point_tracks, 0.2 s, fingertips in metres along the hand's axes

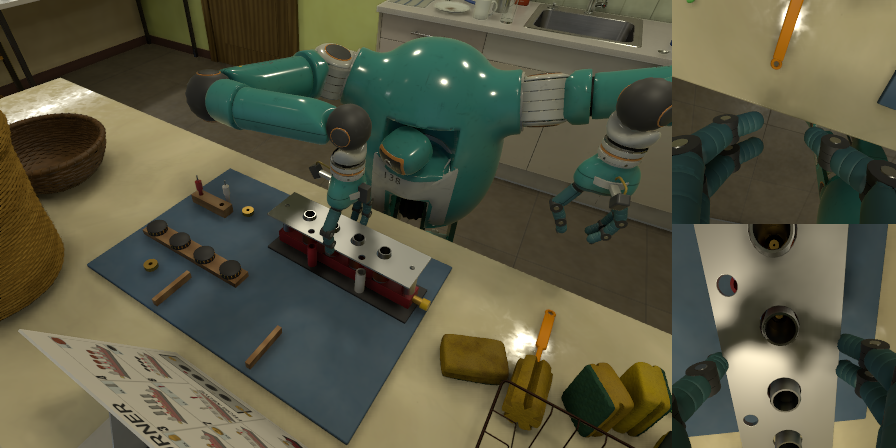R 19 15 826, -1 72 70, 58 -57 59, 84, tips 0 -52 146, 12 49 147, -12 49 147. L 426 8 739, -3 74 67, -96 -21 19, 32, tips 0 25 145, 12 -24 147, -12 -24 147. Base. Camera 683, 2 -74 -67
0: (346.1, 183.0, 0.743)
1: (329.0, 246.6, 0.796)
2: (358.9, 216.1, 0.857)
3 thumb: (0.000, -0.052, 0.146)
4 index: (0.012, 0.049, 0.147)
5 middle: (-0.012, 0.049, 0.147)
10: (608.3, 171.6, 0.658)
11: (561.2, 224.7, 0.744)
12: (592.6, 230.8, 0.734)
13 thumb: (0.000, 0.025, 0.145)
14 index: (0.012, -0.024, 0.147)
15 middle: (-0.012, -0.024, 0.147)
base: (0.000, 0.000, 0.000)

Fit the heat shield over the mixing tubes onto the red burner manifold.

0: (346.1, 183.3, 0.743)
1: (331.2, 244.5, 0.800)
2: (357.0, 218.3, 0.853)
3 thumb: (0.000, -0.014, 0.138)
4 index: (0.012, 0.016, 0.142)
5 middle: (-0.012, 0.018, 0.142)
10: (608.3, 171.5, 0.659)
11: (561.1, 224.6, 0.744)
12: (592.8, 230.8, 0.734)
